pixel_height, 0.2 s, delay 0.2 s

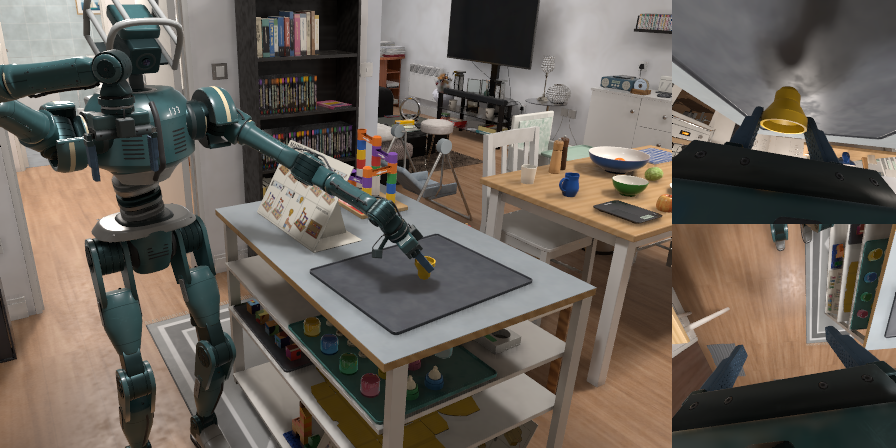R -434 349 1150, 0 100 0, 79 0 61, 110. L 258 706 1458, 63 76 14, -20 -1 98, 56. Base. Camera 779, 0 38 93, 100 -1 0

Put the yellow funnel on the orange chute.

R125169431 L423226161499494502490 B500500500
